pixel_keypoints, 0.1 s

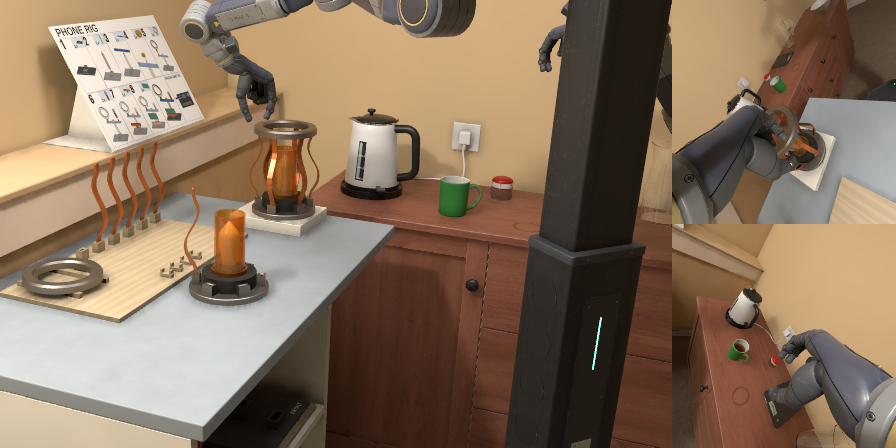R 509 -357 1923, -13 87 48, -42 -49 77, 46, tips 15 16 124, 23 77 125, 6 77 125, -10 41 66, -21 39 59. L -172 -240 1814, 2 94 35, -87 18 -45, 15, tips 15 -26 124, 16 -68 125, 6 -44 75, -10 -40 66, -22 -39 60. Base. Camera 637, 4 -95 -32

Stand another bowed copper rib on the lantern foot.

R730195500726279499706262501t500500500i500501500m500499500r500500500l500500500 L396260496390344494405340501t500500500i500500500m500500500r500500500l500500499 B500500500
